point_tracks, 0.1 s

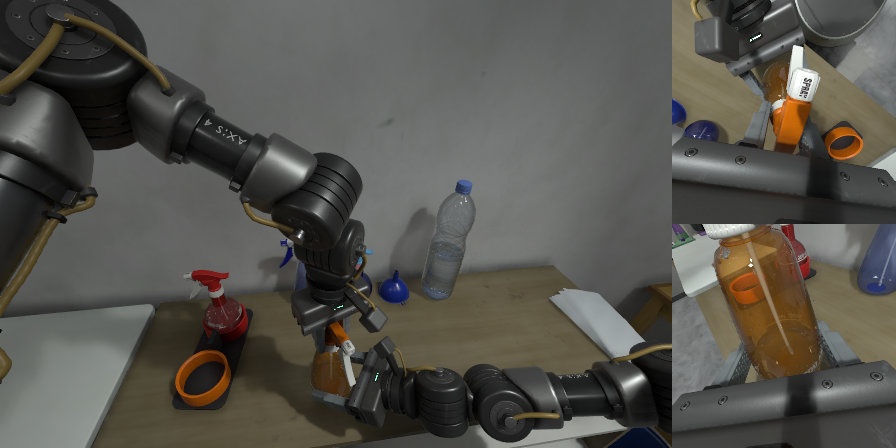R -13 290 556, -84 9 53, 42 -52 75, 75. L -8 196 489, 0 83 56, -88 27 -40, 32. Camera 629, 0 -83 -56
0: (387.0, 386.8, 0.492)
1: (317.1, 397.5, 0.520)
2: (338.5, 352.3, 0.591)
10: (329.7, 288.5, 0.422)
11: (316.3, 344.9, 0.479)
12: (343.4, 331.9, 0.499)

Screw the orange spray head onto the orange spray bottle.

0: (389.3, 380.7, 0.499)
1: (320.5, 396.6, 0.519)
2: (337.0, 352.3, 0.590)
10: (329.5, 290.6, 0.421)
11: (323.1, 339.1, 0.489)
12: (334.9, 339.2, 0.490)
